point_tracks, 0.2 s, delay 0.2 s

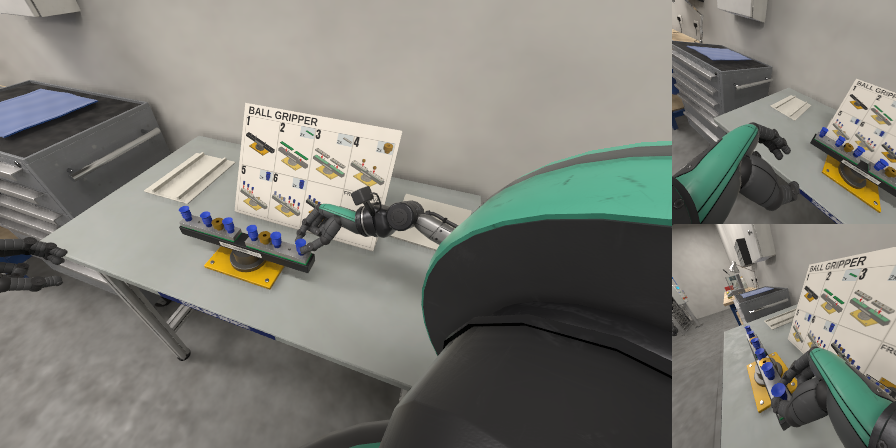R -69 40 599, -71 67 22, -44 -67 61, 7, tips 16 31 124, 16 61 125, 6 45 62, -10 43 56, -22 42 51. L -462 72 465, 65 20 73, 51 60 -61, 40, tips 15 -19 124, 24 -75 125, 7 -74 125, -10 -40 66, -22 -39 59. Base. Head -42 43. Camera 566, 2 -72 -70
0: (343.1, 202.9, 0.572)
1: (304.5, 246.6, 0.590)
2: (299.8, 237.5, 0.607)
3: (0.016, 0.031, 0.124)
4: (0.016, 0.061, 0.125)
5: (0.006, 0.045, 0.062)
6: (-0.010, 0.043, 0.056)
7: (-0.022, 0.042, 0.051)
10: (-73.9, 259.3, 0.376)
11: (49.6, 280.4, 0.446)
12: (53.3, 254.6, 0.483)
13: (0.015, -0.019, 0.124)
14: (0.024, -0.075, 0.125)
15: (0.007, -0.074, 0.125)
16: (-0.010, -0.040, 0.066)
17: (-0.022, -0.039, 0.059)
base: (0.000, 0.000, 0.000)
head: (-0.733, 0.751)

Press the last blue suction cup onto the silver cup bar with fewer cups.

0: (343.0, 202.7, 0.573)
1: (304.6, 246.9, 0.590)
2: (299.4, 237.0, 0.608)
3: (0.016, 0.030, 0.124)
4: (0.016, 0.063, 0.126)
5: (0.006, 0.045, 0.063)
7: (-0.021, 0.042, 0.051)
10: (-74.1, 259.5, 0.376)
11: (49.5, 280.7, 0.446)
12: (53.1, 254.7, 0.483)
13: (0.015, -0.020, 0.124)
14: (0.024, -0.074, 0.125)
17: (-0.021, -0.039, 0.059)
head: (-0.730, 0.750)
